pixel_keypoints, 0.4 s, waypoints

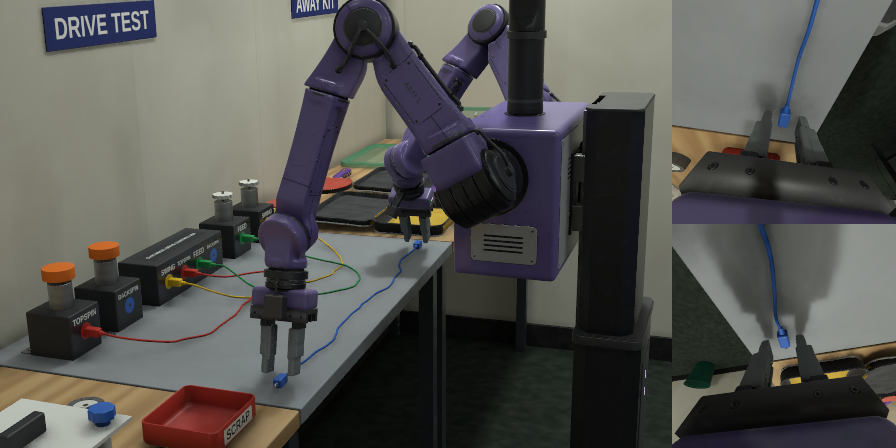R 188 26 2157, 17 79 59, -93 -7 36, 34. L -86 223 1463, -6 100 2, 93 6 -35, 34. Base. Camera 622, -3 -97 -26

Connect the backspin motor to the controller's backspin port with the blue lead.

R574463502591526502568523502 L450609502461725502430720502 B500500500
